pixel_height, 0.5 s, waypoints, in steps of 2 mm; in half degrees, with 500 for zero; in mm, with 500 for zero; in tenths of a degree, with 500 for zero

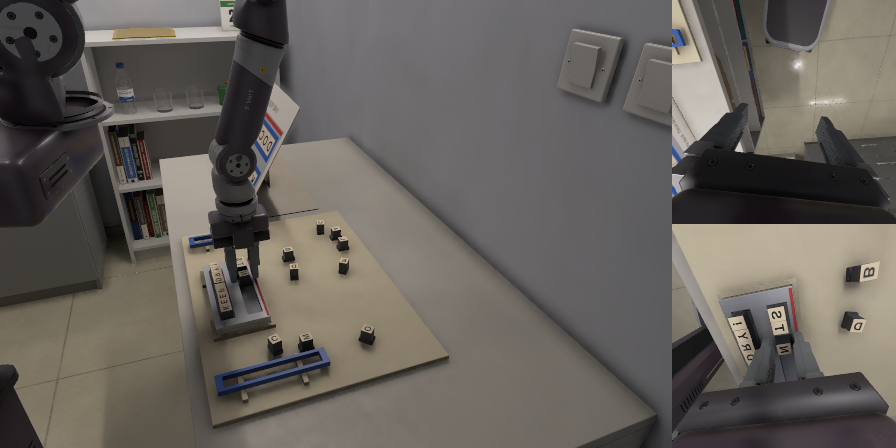R -160 511 684, -1 100 -1, 94 1 35, 28. L -555 350 865, 0 100 0, -100 0 -9, 94. Base. Camera 1381, 1 51 86, 100 -2 0

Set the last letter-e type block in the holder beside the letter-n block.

R251259446500501500500 L051147516500500500500 B500500500
